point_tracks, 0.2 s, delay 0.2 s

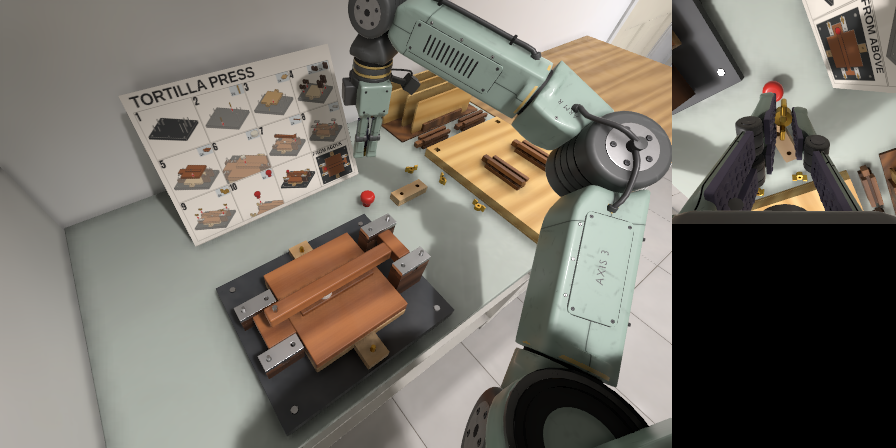R 56 -158 652, -2 62 78, -14 -78 61, 13. Base. Camera 1444, 3 -63 -78
0: (369.0, 88.0, 0.559)
1: (364.5, 149.8, 0.642)
2: (361.3, 139.4, 0.663)
base: (0.000, 0.000, 0.000)

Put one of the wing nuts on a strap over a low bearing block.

0: (332.4, 119.0, 0.498)
1: (329.7, 180.5, 0.585)
2: (332.7, 173.2, 0.597)
